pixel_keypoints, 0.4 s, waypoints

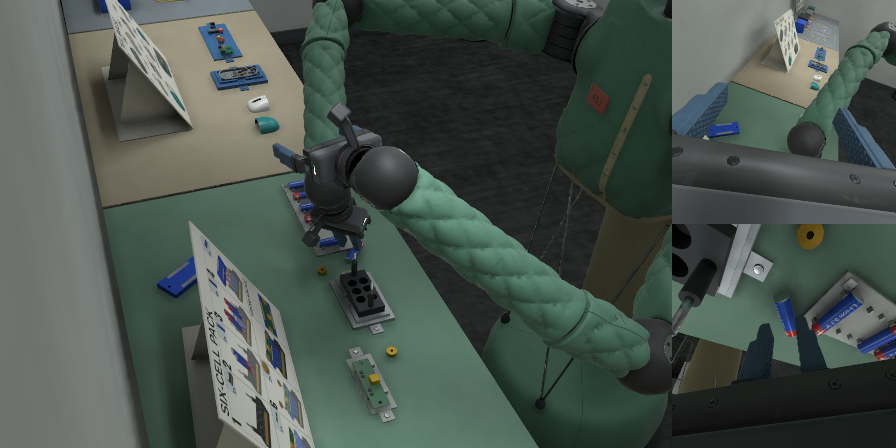R 30 39 1602, 22 54 81, -89 -23 39, 24. L -37 -133 1210, -51 -34 79, 85 -33 41, 110. Base. Camera 1886, 2 -77 -64

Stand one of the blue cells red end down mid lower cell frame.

R501499513521548513503540513 L515406500510357500440393500
